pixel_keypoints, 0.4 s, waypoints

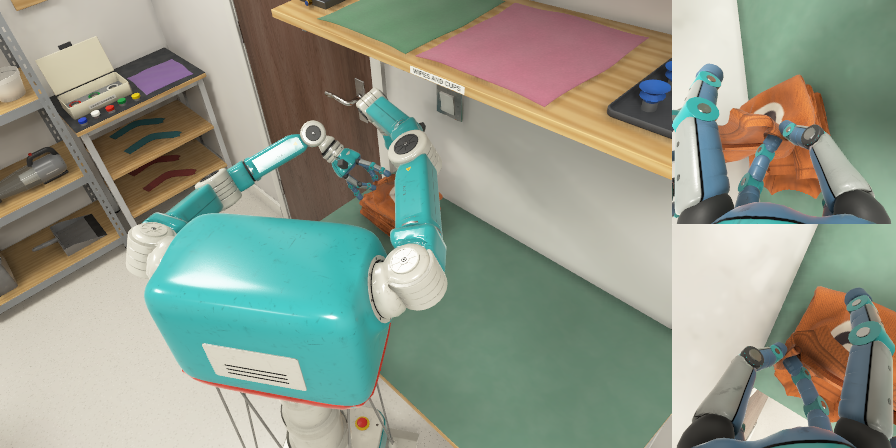R 221 -184 1511, 58 58 56, -78 60 18, 0, tips 0 -5 124, 75 0 122, 0 8 121, -75 0 122. L 100 -104 1457, 76 64 13, -48 69 -55, 0, tips 0 2 123, 75 0 122, 0 -11 123, -76 0 122. Base. Camera 1895, -14 -72 -68

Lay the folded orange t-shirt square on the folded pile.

R553365511578403511572410511t500522484i500500500m500474482r500500499 L500405514533448513535444510t500479484i501500500m500530479r500500500 B500500500
